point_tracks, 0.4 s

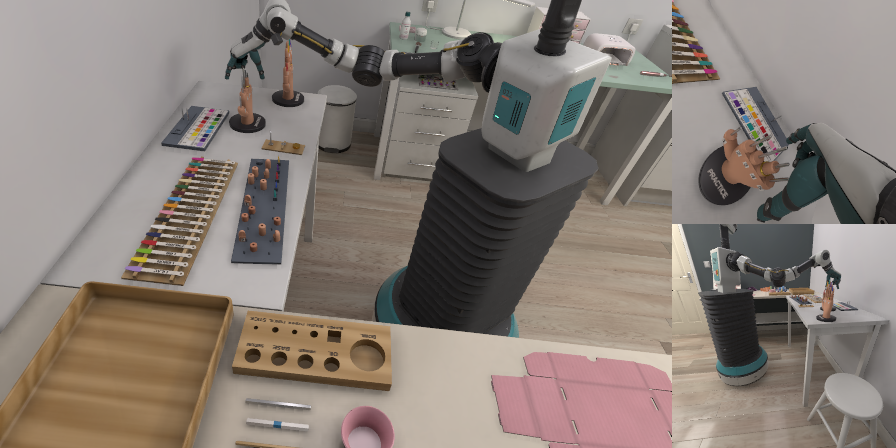R -295 -481 1361, -13 62 78, -96 12 -26, 67, tips 18 -8 124, 15 104 124, 6 44 74, -10 40 65, -21 39 60. Base. Camera 1516, 8 -74 -66
0: (242.5, 39.1, 1.268)
1: (257.3, 74.1, 1.372)
2: (230.2, 74.8, 1.349)
3: (0.018, -0.008, 0.124)
4: (0.015, 0.104, 0.124)
5: (0.006, 0.044, 0.074)
6: (-0.010, 0.040, 0.065)
7: (-0.021, 0.039, 0.060)
base: (0.000, 0.000, 0.000)

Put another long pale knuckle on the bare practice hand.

0: (242.7, 37.4, 1.265)
1: (256.2, 72.7, 1.368)
2: (231.6, 73.3, 1.347)
3: (0.015, 0.001, 0.124)
4: (0.015, 0.097, 0.126)
5: (0.006, 0.044, 0.075)
